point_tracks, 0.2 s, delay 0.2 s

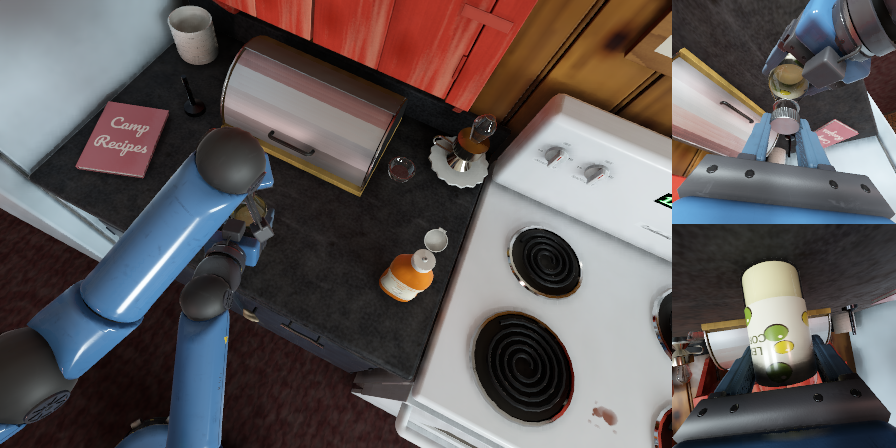R -177 -24 718, 12 -63 76, -98 -21 -2, 73. L -166 -71 611, -22 0 98, -95 22 -21, 36. Camera 756, 10 -41 -90
0: (228.7, 251.8, 0.627)
1: (271.4, 215.8, 0.719)
2: (226.8, 206.4, 0.717)
10: (236.3, 172.9, 0.494)
11: (223.8, 185.5, 0.605)
12: (256.4, 179.2, 0.617)

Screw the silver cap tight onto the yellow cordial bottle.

0: (228.7, 252.0, 0.627)
1: (269.1, 215.6, 0.720)
2: (229.1, 207.1, 0.718)
10: (236.8, 174.5, 0.498)
11: (227.2, 186.1, 0.610)
12: (254.0, 181.0, 0.620)
